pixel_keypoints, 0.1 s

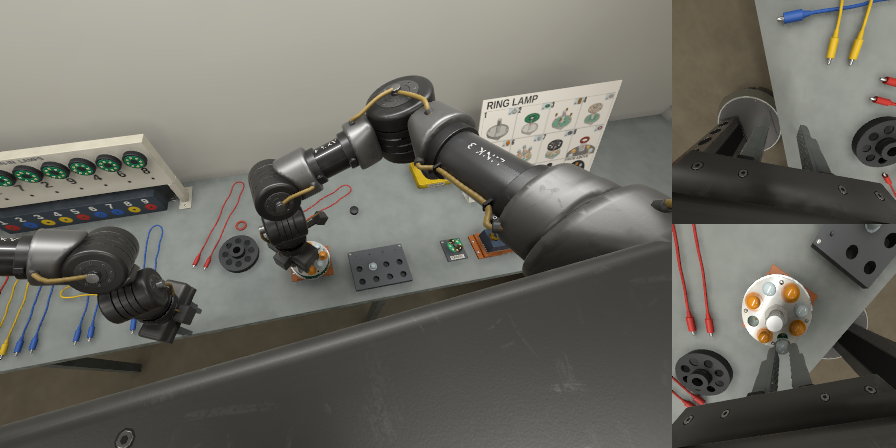R -95 102 704, 0 50 86, 83 48 -28, 16. L -333 222 647, 0 50 86, 20 -85 49, 38. Base. Head -15 60. Camera 1544, 0 -50 -87

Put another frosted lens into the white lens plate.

R456531515458557511466566514 L327623500 B500500500
